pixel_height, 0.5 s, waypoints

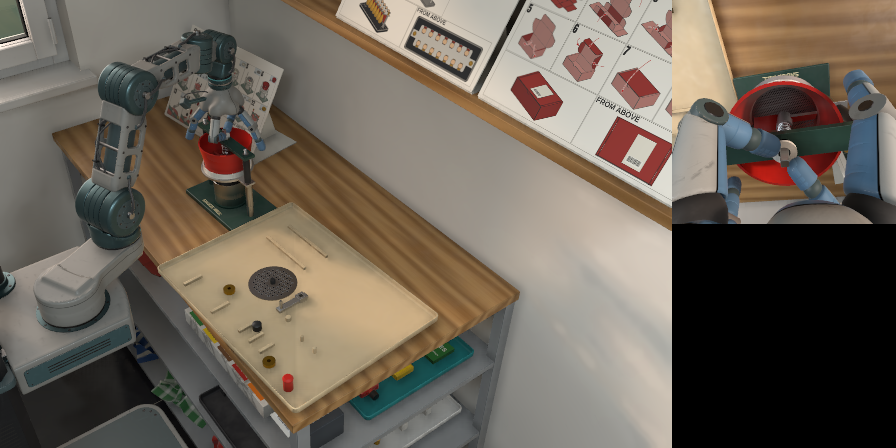R -280 1058 1655, -1 100 -1, 24 1 97, 17, tips 0 -18 127, 98 0 155, 0 18 127, -98 0 155. Base. Camera 1263, 0 63 78, 100 -1 0

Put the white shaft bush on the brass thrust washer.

R225142197501501499485t500504498i500500500m500495496r500500500 B500500500
